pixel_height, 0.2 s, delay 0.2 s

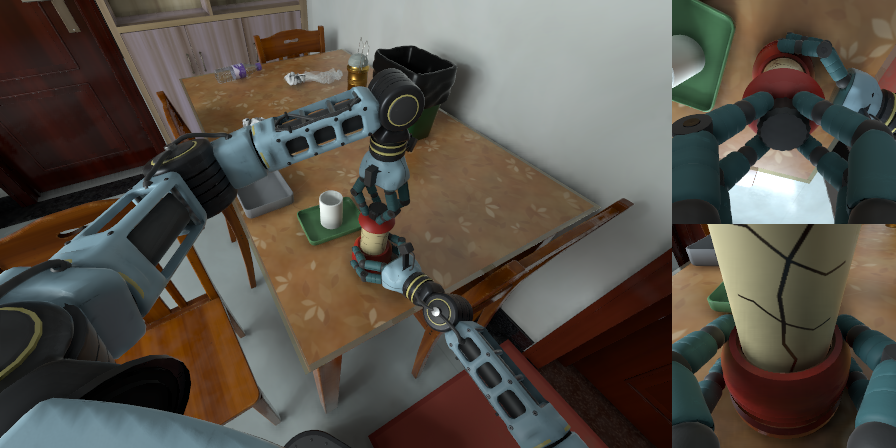R 83 542 408, -53 24 82, 84 0 54, 67, tips 19 -40 131, 19 44 132, -19 51 131, -19 -49 131. L 85 411 408, 1 100 -1, 74 -1 -67, 13, tips 19 14 129, 19 -15 130, -19 -17 130, -19 17 130. Base. Head 26 48. Camera 578, 0 74 67, 100 0 0

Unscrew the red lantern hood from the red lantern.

R371249033500500500485t497529494i510451484m510444486r510556484 L377208167500417500492t500501500i500501500m500501500r500501500 B500500500
